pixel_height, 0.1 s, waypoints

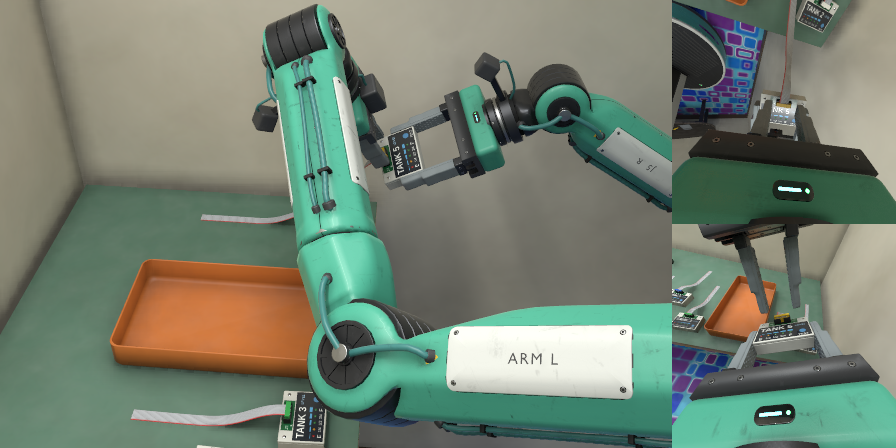R 99 584 864, -90 44 2, -12 -30 95, 74. L 57 560 851, 43 84 32, -12 -30 95, 34. Camera 788, 0 63 78, 100 -1 0

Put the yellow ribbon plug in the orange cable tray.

R405155204500501501490 L379150218500500502500
